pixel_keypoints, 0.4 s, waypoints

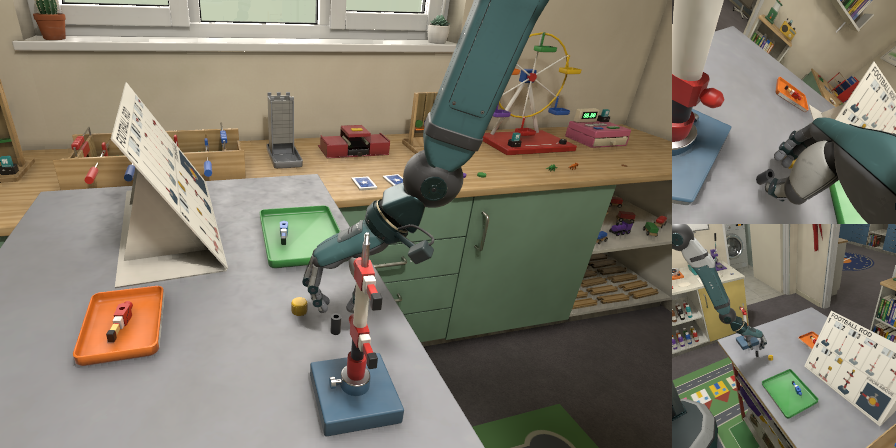R 3 118 681, -4 88 47, -99 -10 11, 26, tips 15 26 125, 24 67 125, 7 67 125. Base. Camera 1282, 4 -88 -47

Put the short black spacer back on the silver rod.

R503541523513642522487638521t500500500i500500500m500500500 B500500500
